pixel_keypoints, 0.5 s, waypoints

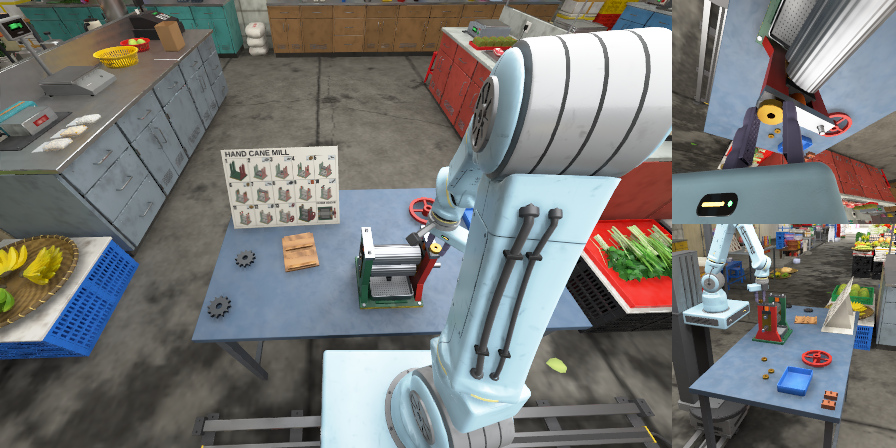R 247 52 654, 0 66 75, -72 -52 45, 27. Base. Head 0 49. Camera 779, 0 -65 -76

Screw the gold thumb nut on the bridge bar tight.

R616479504599535502600518505 B500500500 E497500
